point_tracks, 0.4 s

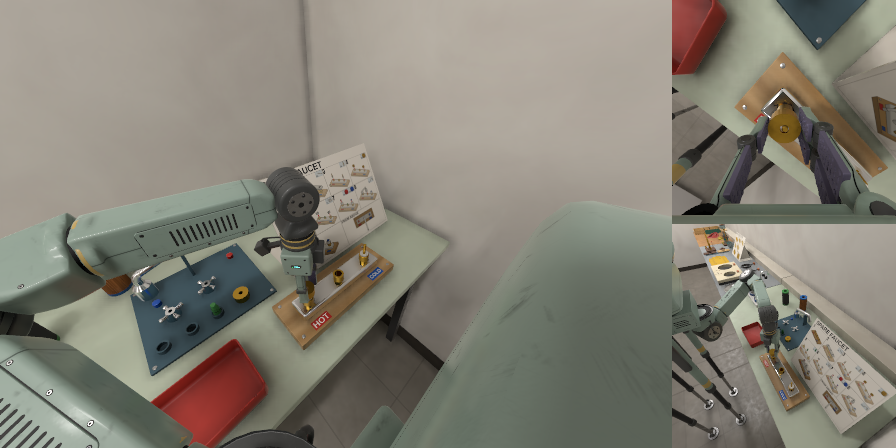R -70 144 509, 0 78 63, 4 -63 78, 37. Base. Camera 534, 0 -78 -63
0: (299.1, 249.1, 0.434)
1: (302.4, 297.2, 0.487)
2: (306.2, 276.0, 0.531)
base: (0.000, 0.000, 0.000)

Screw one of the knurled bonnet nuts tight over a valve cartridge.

0: (300.4, 258.1, 0.450)
1: (303.6, 302.0, 0.507)
2: (307.1, 284.1, 0.544)
